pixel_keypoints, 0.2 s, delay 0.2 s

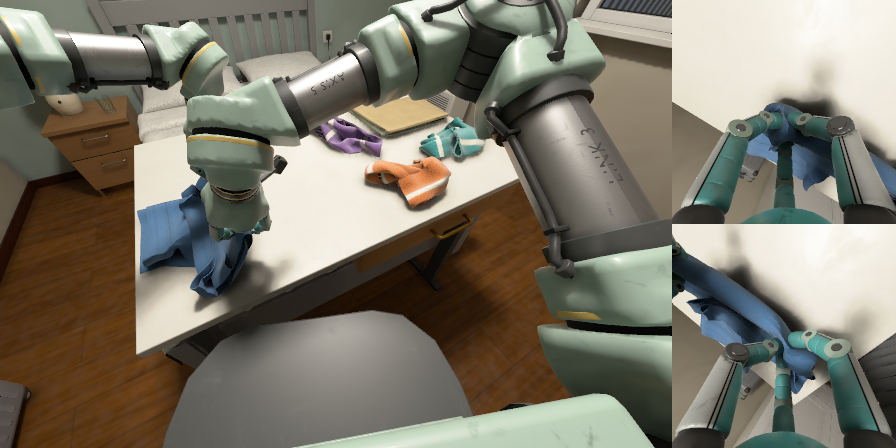R -179 6 455, -32 38 87, 37 89 -26, 2, tips 0 -6 144, 15 6 145, -5 2 143. L -270 -122 571, -24 53 81, 97 20 16, 7, tips 0 13 144, 6 -3 145, -13 -6 143. Base. Head -8 48. Camera 1259, 0 -67 -75

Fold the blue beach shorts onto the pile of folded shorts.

R397454486396486496402519482t500523483i468484474m527486477 L371349489389419493371413489t500478486i470517472m528514479 B500500500 E500500
